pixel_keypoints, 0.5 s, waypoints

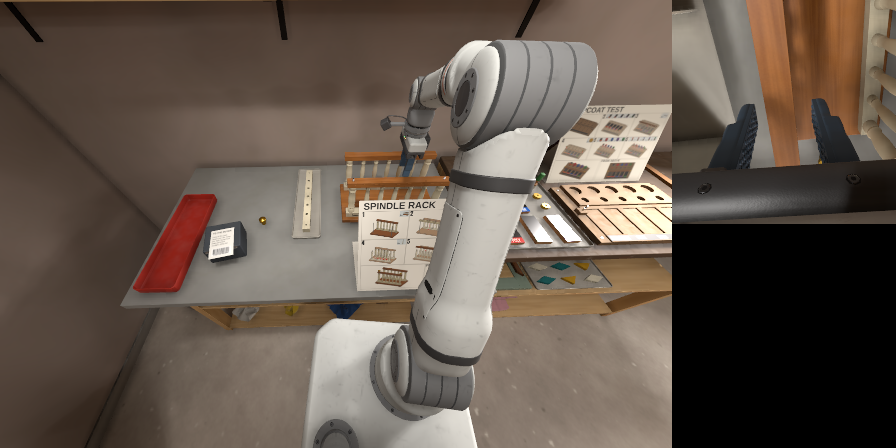R 223 -183 728, 0 62 79, 0 -79 62, 42. Base. Camera 706, 0 -62 -79

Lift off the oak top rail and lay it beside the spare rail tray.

R574365495567426496562408496
